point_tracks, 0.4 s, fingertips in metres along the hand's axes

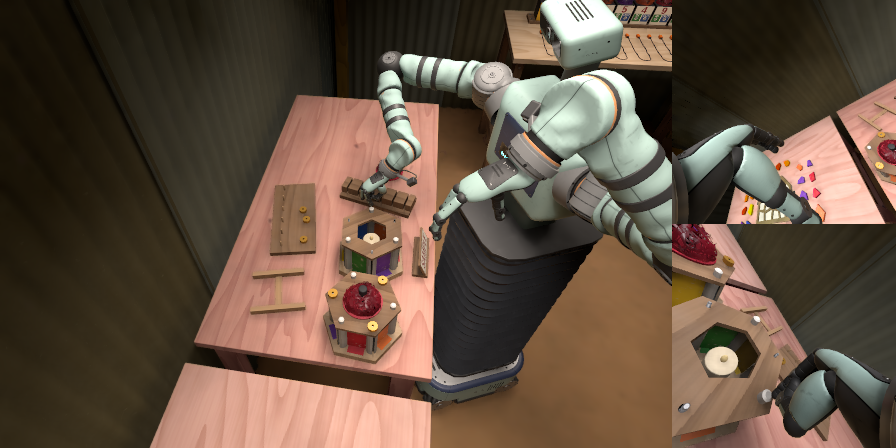R 111 -65 1305, 3 66 75, -97 19 -12, 0, tips 18 37 67, 14 40 105, 5 36 62. L 189 -3 600, 3 66 75, 97 -20 14, 81, tips 13 10 103, 18 -89 104, 3 -90 105. Base. Camera 1987, -3 -65 -76
0: (371.8, 173.3, 1.215)
1: (373.7, 201.5, 1.307)
2: (367.5, 202.6, 1.304)
3 thumb: (0.018, 0.037, 0.067)
4 index: (0.014, 0.040, 0.105)
5 middle: (0.005, 0.036, 0.062)
10: (487.6, 155.9, 0.509)
11: (499.5, 214.0, 0.607)
12: (434.2, 228.3, 0.593)
13 thumb: (0.013, 0.010, 0.103)
14 index: (0.018, -0.089, 0.104)
15 middle: (0.003, -0.090, 0.105)
base: (0.000, 0.000, 0.000)

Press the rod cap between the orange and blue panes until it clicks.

0: (371.3, 177.3, 1.226)
1: (373.3, 204.8, 1.318)
2: (367.1, 206.0, 1.316)
3 thumb: (0.019, 0.038, 0.068)
4 index: (0.015, 0.038, 0.104)
5 middle: (0.005, 0.037, 0.062)
10: (487.4, 156.8, 0.509)
11: (499.4, 214.7, 0.606)
12: (434.0, 229.1, 0.593)
